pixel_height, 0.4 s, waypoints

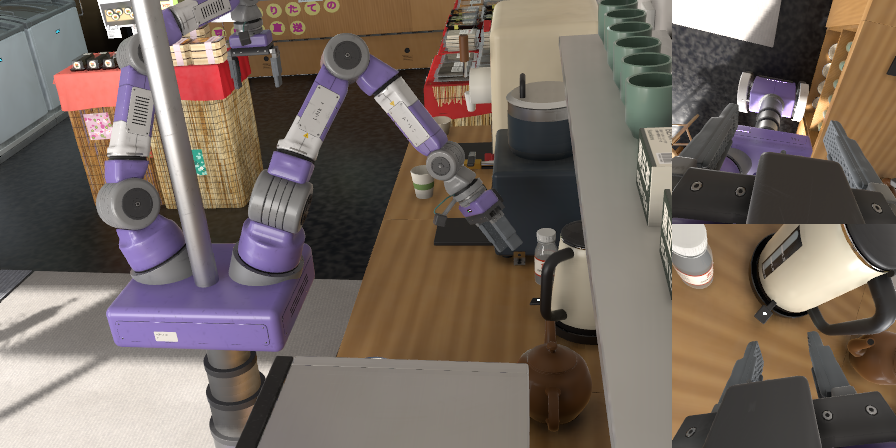R 272 845 1501, 52 81 -28, 31 -48 -82, 50. L -258 549 1909, 0 100 0, 98 0 -21, 94. Camera 1019, -5 45 89, 99 12 0

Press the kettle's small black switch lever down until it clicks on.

done
